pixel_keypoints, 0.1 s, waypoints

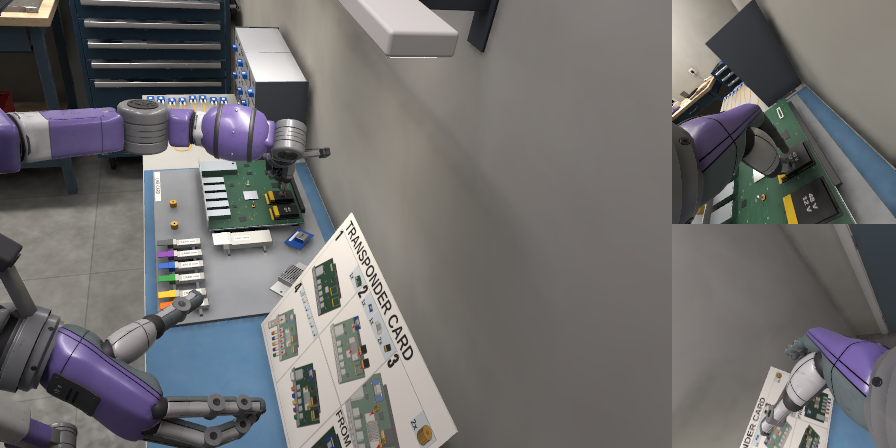R -106 118 485, 68 -13 72, 53 76 -37, 96, tips 15 -12 123, 21 106 124, 4 106 125, -13 107 122. L -133 -89 1315, -12 78 62, 27 62 -73, 4, tips 15 -33 125, 16 -60 126, 6 -44 74, -10 -40 66. Base. Camera 815, 11 -78 -61

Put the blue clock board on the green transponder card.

R249763499356614500413777500 L449377493447448490444436495t500508500i499492500m500500500r500500500 B500500500
